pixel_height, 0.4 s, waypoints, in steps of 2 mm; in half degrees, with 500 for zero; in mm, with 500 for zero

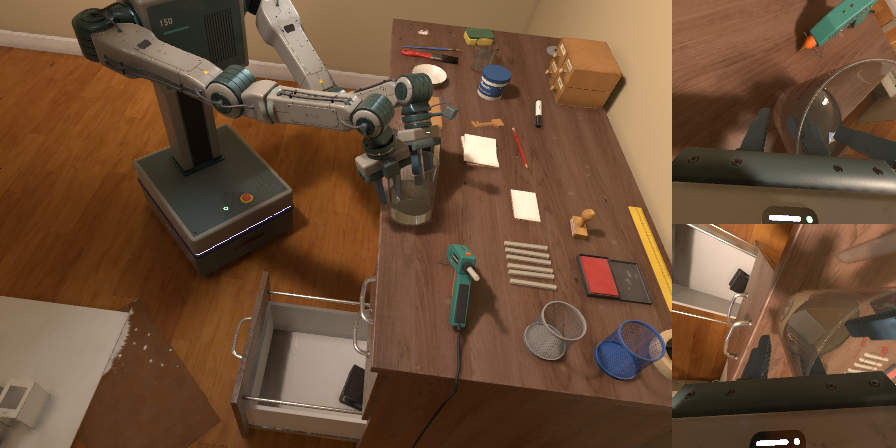R 178 771 728, 31 94 -15, 88 -22 42, 31. L 264 770 786, 21 75 -62, -71 -32 -63, 34. Camera 1583, 5 77 63, 100 -7 0

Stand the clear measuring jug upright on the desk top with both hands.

R393201397501499502499 L427186396501500500499
